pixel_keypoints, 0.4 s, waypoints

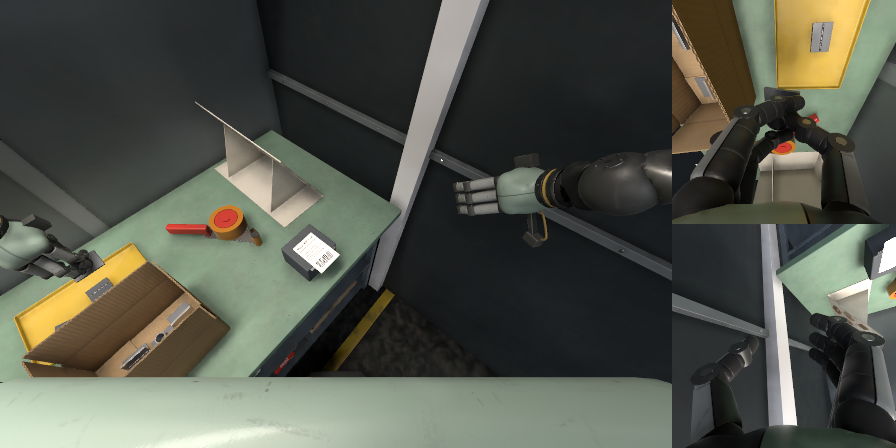R 294 -65 555, -24 -7 97, -94 25 -22, 59, tips 0 -40 145, 23 37 146, 0 37 146, -23 38 146. L -561 80 566, 4 46 89, -70 -62 35, 17, tips 0 10 141, 23 12 139, 0 -25 148, -23 6 141. Base. Head 0 55. Camera 747, 0 -57 -82

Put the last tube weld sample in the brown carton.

R694447499654446498624458501t500500500i500500500m500500500r500500501 L174547392239577406244587414t500479487i500500500m500539482r500499500 B500500500
